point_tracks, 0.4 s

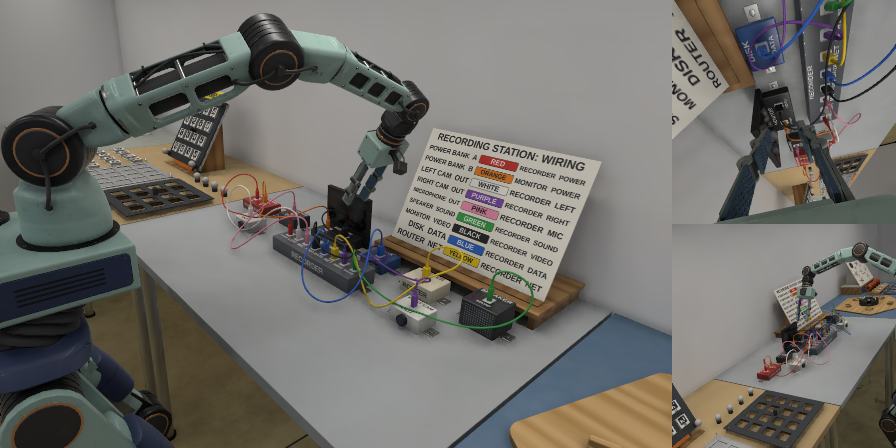R 54 -74 1183, -35 65 67, -76 22 -61, 45. Base. Camera 533, 3 -93 -37
0: (376.4, 157.6, 1.102)
1: (366.0, 190.9, 1.203)
2: (347.0, 195.7, 1.163)
base: (0.000, 0.000, 0.000)

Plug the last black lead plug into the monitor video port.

0: (342.8, 135.1, 1.042)
1: (341.1, 176.5, 1.138)
2: (315.2, 182.0, 1.089)
